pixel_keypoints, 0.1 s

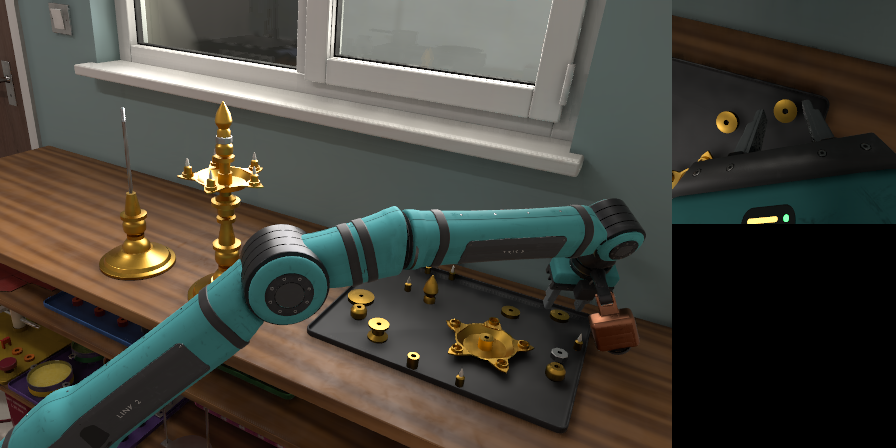R 448 155 1099, -4 65 76, 100 7 -1, 50. Base. Camera 622, 6 -90 -42

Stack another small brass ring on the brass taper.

R744575509704626508740631508 B500500500
